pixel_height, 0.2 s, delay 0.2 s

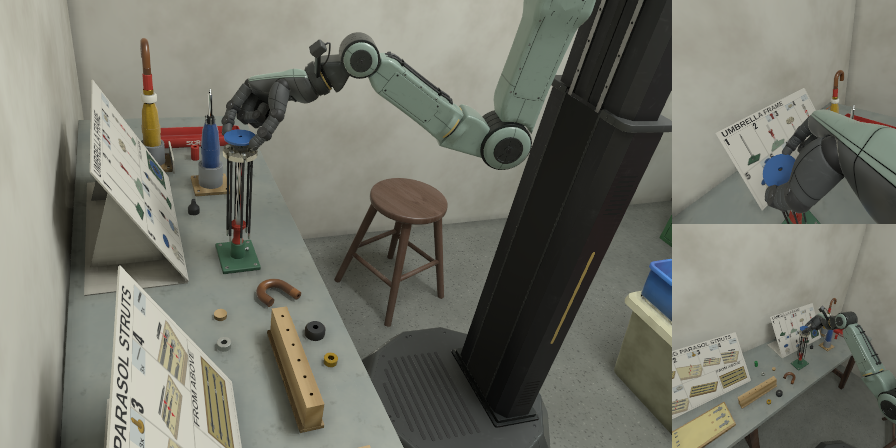R -123 466 969, -42 71 -56, -79 2 62, 35, tips 20 18 149, 19 90 150, 8 54 76, -13 51 67. Base. Camera 757, 6 55 83, 99 -12 0

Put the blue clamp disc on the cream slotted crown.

R241137283500500500484t501511499i501490499m500499501r500499500
